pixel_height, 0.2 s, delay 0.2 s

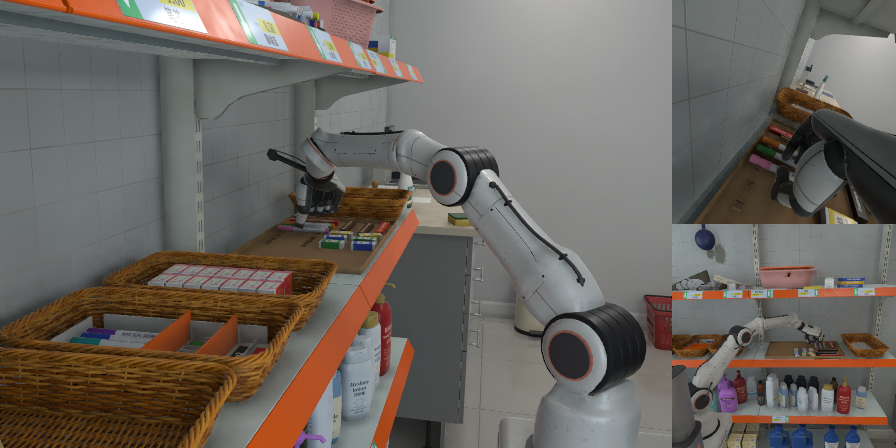R -84 330 1686, -25 93 26, 21 -21 96, 2, tips 25 50 155, 25 85 157, 9 61 105, -14 57 94, -30 56 85. Base. Camera 357, 0 19 98, 100 -1 0

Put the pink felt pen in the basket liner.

R301226019t500500500i500499500m500500500r500500499l500500500
